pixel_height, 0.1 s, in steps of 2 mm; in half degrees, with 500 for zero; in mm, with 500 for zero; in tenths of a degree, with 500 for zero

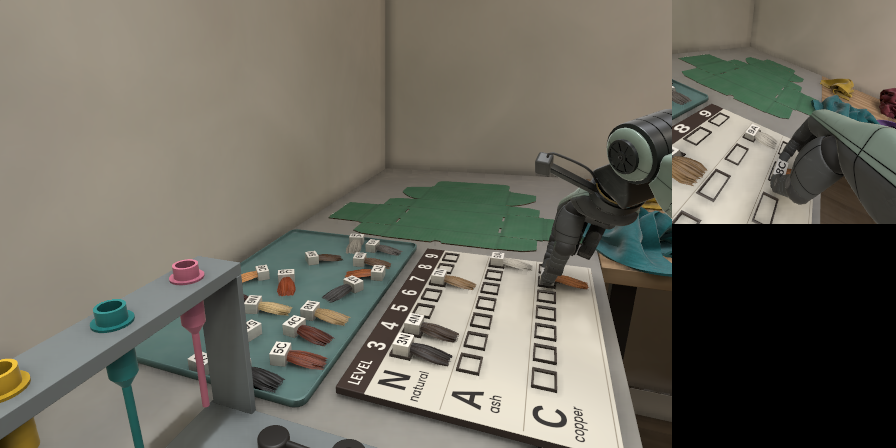R 326 310 669, -26 96 12, 41 0 91, 11, tips 19 35 148, 21 76 150, 8 54 75, -14 51 67. Base. Camera 1149, -1 32 95, 100 3 0

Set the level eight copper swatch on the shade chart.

R548272415500500500489t502512497i502489497m500500500r500501500 B500500500
